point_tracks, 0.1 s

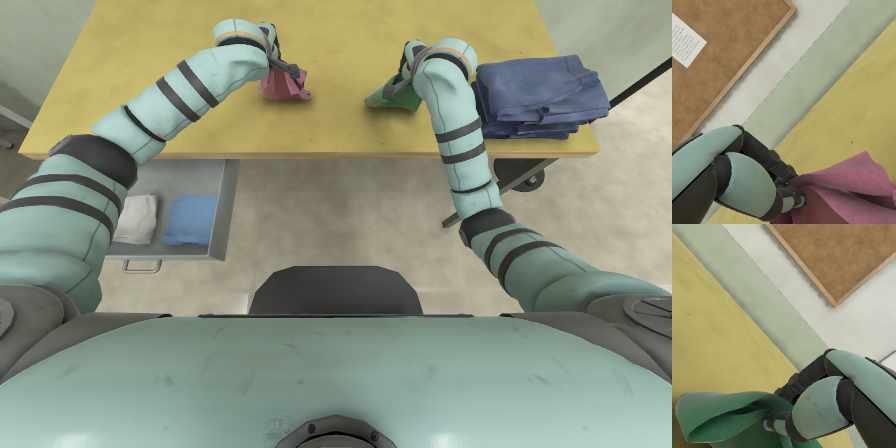R 157 -345 525, 0 -7 100, -1 -100 -7, 1, tips 13 30 105, 18 44 106, 2 43 106. L -143 -393 538, -1 -8 100, 1 100 9, 0, tips 13 -30 105, 18 -42 105, 4 -40 105. Base. Head 0 63. Camera 1322, 0 -32 -95
0: (421.9, 36.5, 0.406)
1: (402.2, 80.1, 0.526)
2: (402.3, 70.8, 0.525)
3: (0.013, 0.030, 0.105)
4: (0.018, 0.044, 0.106)
5: (0.002, 0.043, 0.106)
10: (258.5, 17.5, 0.418)
11: (275.2, 63.3, 0.539)
12: (274.9, 54.4, 0.537)
13: (0.013, -0.030, 0.105)
14: (0.018, -0.042, 0.105)
15: (0.004, -0.040, 0.105)
base: (0.000, 0.000, 0.000)
head: (-0.001, 1.100)

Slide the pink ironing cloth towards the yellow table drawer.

0: (421.1, 35.3, 0.391)
1: (401.0, 79.6, 0.511)
2: (401.2, 70.2, 0.509)
3: (0.018, 0.067, 0.085)
4: (0.015, 0.019, 0.092)
5: (0.004, 0.030, 0.099)
10: (261.5, 18.4, 0.402)
11: (278.0, 65.1, 0.523)
12: (277.7, 55.9, 0.521)
13: (0.017, -0.065, 0.086)
14: (0.014, -0.018, 0.091)
15: (0.004, -0.030, 0.099)
head: (-0.002, 1.099)
